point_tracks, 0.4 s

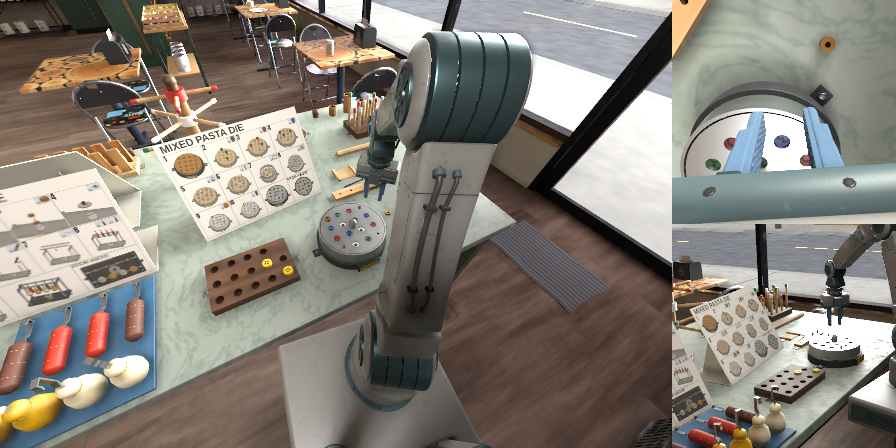R 115 -89 738, -1 64 77, 95 24 -19, 32. Camera 627, 0 -64 -77
0: (378.1, 161.1, 0.645)
1: (364.2, 192.1, 0.743)
2: (380.8, 195.7, 0.733)

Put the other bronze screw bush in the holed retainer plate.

0: (397.3, 164.0, 0.684)
1: (381.8, 193.9, 0.779)
2: (398.1, 195.8, 0.774)
